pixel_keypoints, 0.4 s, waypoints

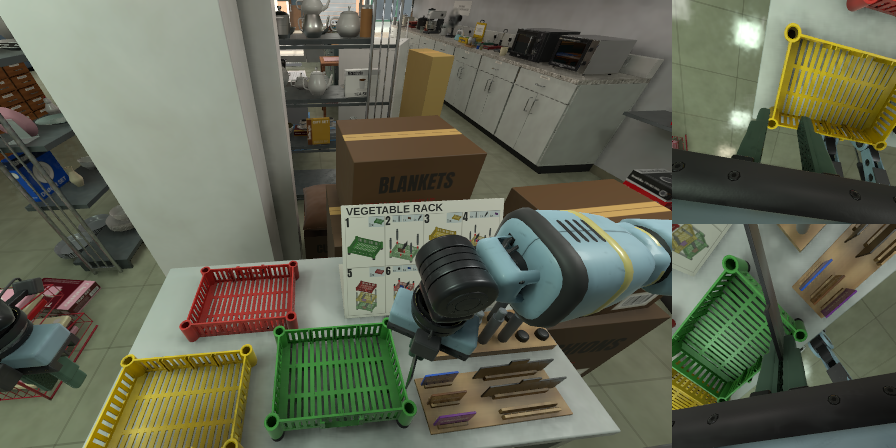R 136 209 447, 2 73 69, 90 29 -33, 2. L -433 246 424, 0 77 63, 100 -6 7, 32. Base. Head -7 40. Camera 655, 0 -77 -64

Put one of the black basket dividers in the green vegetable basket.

R515666608508706585517705603 L168675499244728499210733500
